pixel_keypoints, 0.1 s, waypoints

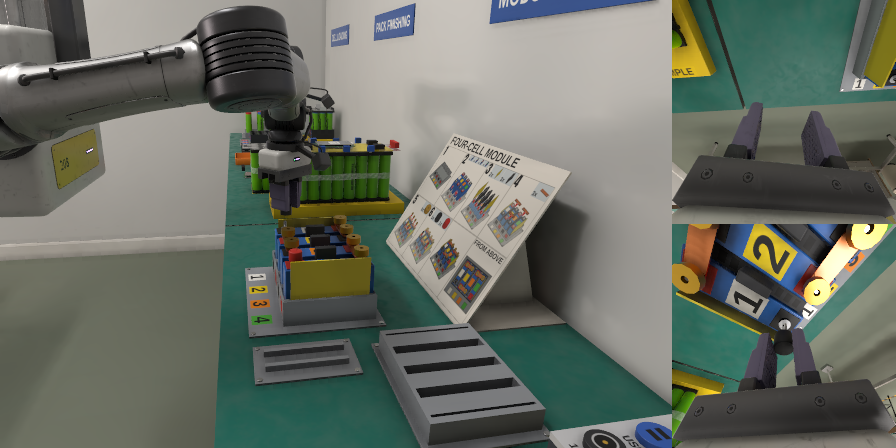R -97 -43 926, -3 95 32, -57 25 -78, 21. L -119 -184 1095, -2 95 32, -6 32 -95, 46. Base. Camera 1164, 2 -95 -32

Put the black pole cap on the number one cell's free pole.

R449374501454465497444471505 L446297500445382500449375500 B500500500
